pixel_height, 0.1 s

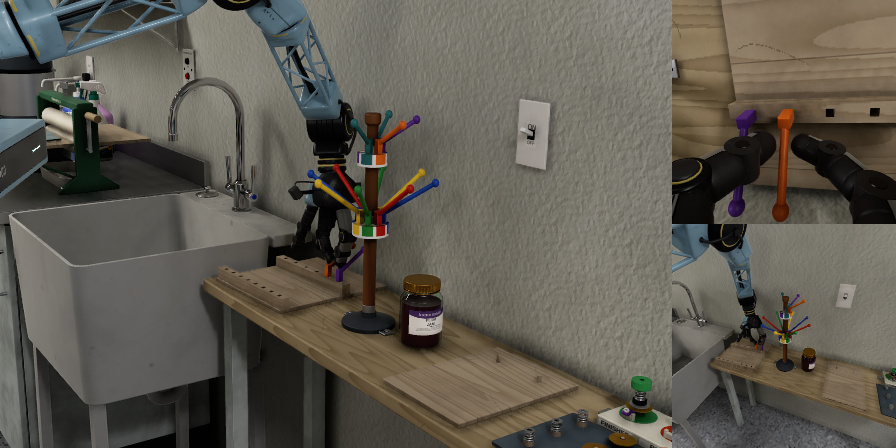R 6 541 1805, 5 98 -18, -48 18 86, 12, tips 0 -19 176, 30 125 156, 0 16 178, -30 125 156. Camera 612, 0 25 97, 100 -1 0

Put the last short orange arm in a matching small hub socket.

R334255070500500500498t500502500i500501500m500498500r500501500
